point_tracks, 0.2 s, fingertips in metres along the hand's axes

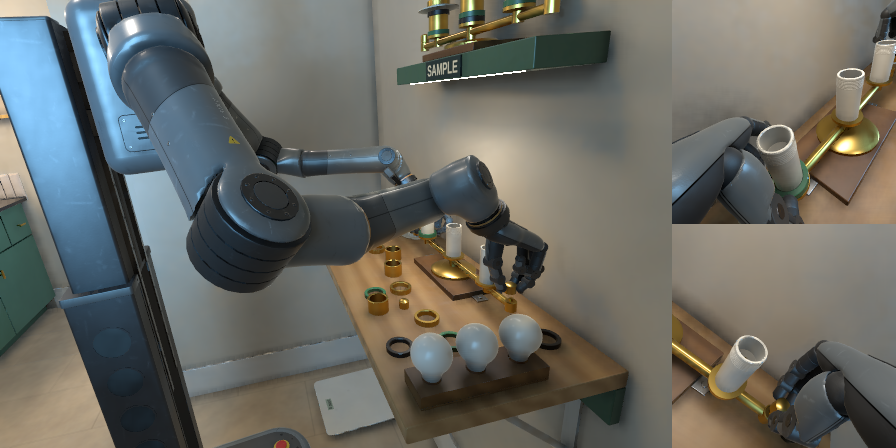R 304 103 653, 8 94 33, 97 -15 17, 12, tips 17 32 123, 25 61 125, 6 60 125, -13 41 58. L 242 28 984, -4 100 -5, -97 -3 25, 25, tips 19 -18 107, 27 -75 109, 6 -44 65, -13 -41 58. Base. Camera 421, -9 -94 -33
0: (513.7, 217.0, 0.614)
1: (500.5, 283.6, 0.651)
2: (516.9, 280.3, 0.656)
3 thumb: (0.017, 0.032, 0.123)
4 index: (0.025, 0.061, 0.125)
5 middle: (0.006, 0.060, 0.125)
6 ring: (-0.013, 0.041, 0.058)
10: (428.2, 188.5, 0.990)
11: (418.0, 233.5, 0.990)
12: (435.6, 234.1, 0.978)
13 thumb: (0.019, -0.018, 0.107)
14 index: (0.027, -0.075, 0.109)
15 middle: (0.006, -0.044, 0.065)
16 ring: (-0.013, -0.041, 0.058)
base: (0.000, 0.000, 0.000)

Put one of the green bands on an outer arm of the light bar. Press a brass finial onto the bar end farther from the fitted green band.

0: (513.8, 217.0, 0.614)
1: (503.7, 282.9, 0.652)
2: (513.9, 280.9, 0.655)
3 thumb: (0.018, 0.041, 0.121)
4 index: (0.025, 0.056, 0.124)
5 middle: (0.006, 0.055, 0.123)
6 ring: (-0.013, 0.042, 0.058)
10: (428.3, 188.7, 0.990)
11: (421.0, 233.8, 0.988)
12: (432.9, 234.2, 0.980)
13 thumb: (0.019, -0.021, 0.107)
14 index: (0.027, -0.071, 0.108)
15 middle: (0.006, -0.044, 0.066)
16 ring: (-0.013, -0.041, 0.059)
